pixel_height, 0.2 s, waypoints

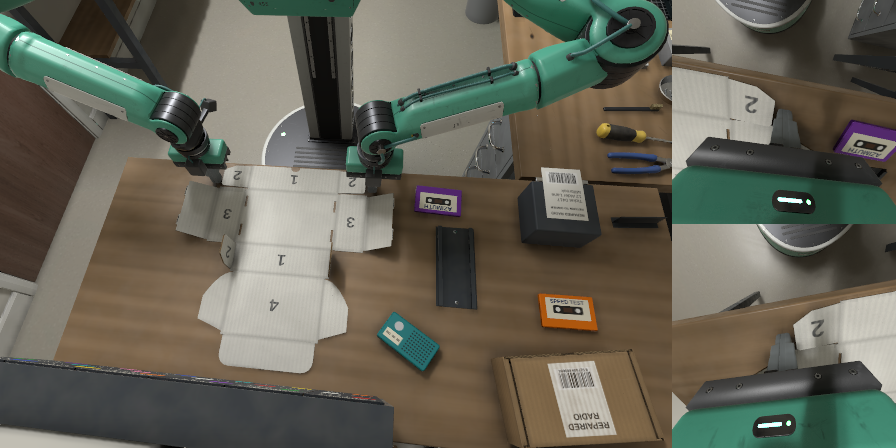R -321 740 440, 0 100 -1, 100 0 -10, 0. L 44 740 404, 0 100 -1, 100 0 -9, 0. Base. Camera 752, -5 92 39, 100 5 0

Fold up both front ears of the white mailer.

R215176010501500500500 L372186010500500499500 B500500500
